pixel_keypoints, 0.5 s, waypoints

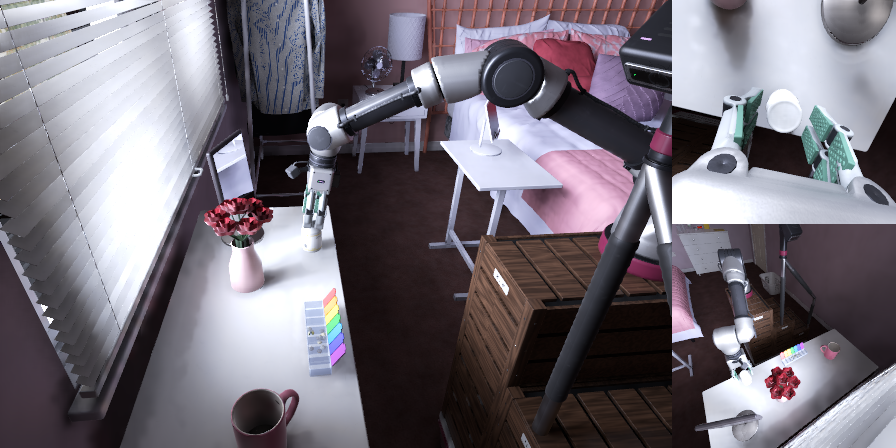R -59 -23 1093, -17 84 51, -9 -53 84, 63. Camera 667, 1 -85 -53

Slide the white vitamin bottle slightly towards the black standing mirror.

R482423499476493512475477488
